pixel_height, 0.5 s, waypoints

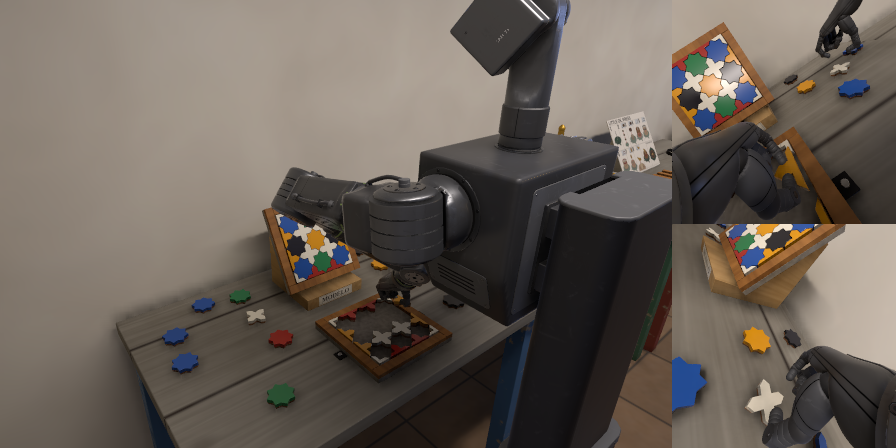R 235 648 1252, 0 100 0, -95 0 31, 24, tips 14 14 90, 13 65 92, 6 36 62, -8 34 55, -18 32 50. L 154 650 956, 16 98 12, 60 0 -80, 7, tips 14 -25 91, 15 -50 93, 6 -38 53, -8 -36 47, -18 -35 43. Base. Camera 695, 0 41 91, 100 0 0

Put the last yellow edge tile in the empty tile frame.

R410255016500500500499t500499500i500500500m500500499r500500500l500500499 L396307025505498499493t501493497i501508496m500500500r500501501l500500500 B500500500
